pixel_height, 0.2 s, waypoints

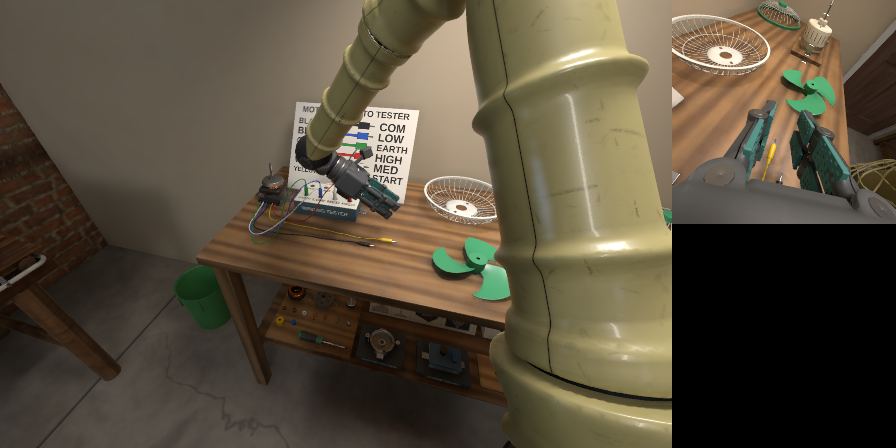R 135 390 594, 82 55 -15, -14 -7 -99, 30. Head -21 37. Camera 510, 0 61 80, 100 0 0

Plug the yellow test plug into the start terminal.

R383221068501508470500 E501500
